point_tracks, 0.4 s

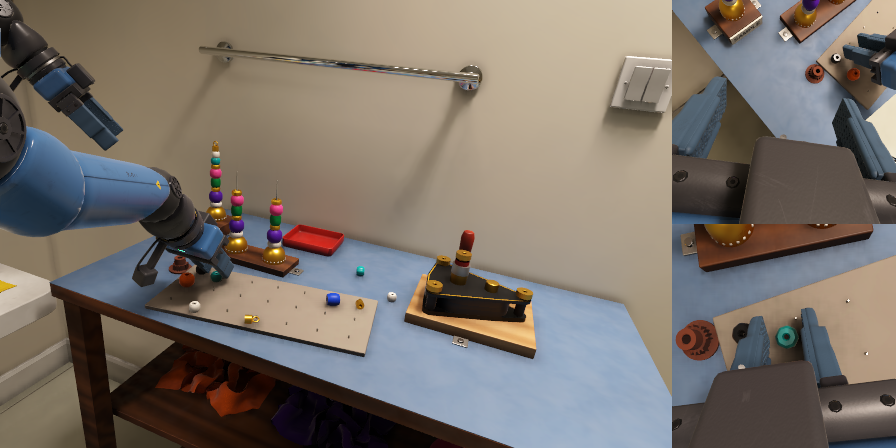R -214 76 757, 16 52 84, 93 21 -31, 30. L -403 -160 752, 52 69 51, 36 37 -86, 94. Camera 399, 10 -93 -36
0: (185.0, 231.8, 0.657)
1: (204.4, 261.8, 0.765)
2: (227.7, 268.5, 0.750)
10: (50.8, 75.5, 0.691)
11: (105.4, 139.8, 0.703)
12: (112.0, 128.1, 0.801)

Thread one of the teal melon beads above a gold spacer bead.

0: (185.5, 236.3, 0.660)
1: (204.5, 265.4, 0.769)
2: (227.8, 272.2, 0.754)
10: (50.8, 75.4, 0.691)
11: (105.5, 139.7, 0.703)
12: (112.1, 128.0, 0.801)
